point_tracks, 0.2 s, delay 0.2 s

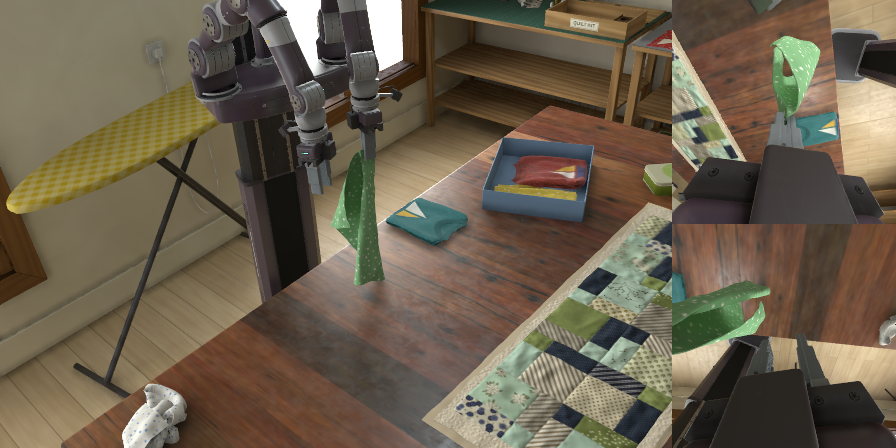R -35 -95 1619, 13 85 51, -44 51 -74, 34. L 83 -178 1676, 9 85 51, -32 -46 83, 2. Base. Camera 1214, -9 -82 -56
0: (313.4, 138.6, 1.558)
1: (325.5, 178.7, 1.639)
2: (315.4, 189.1, 1.599)
10: (364.9, 107.0, 1.615)
11: (366.5, 150.4, 1.685)
12: (369.6, 153.7, 1.667)
base: (0.000, 0.000, 0.000)

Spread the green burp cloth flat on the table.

0: (300.9, 139.3, 1.591)
1: (316.0, 180.2, 1.664)
2: (305.7, 189.6, 1.623)
10: (368.8, 106.3, 1.604)
11: (370.7, 149.0, 1.679)
12: (371.8, 152.6, 1.662)
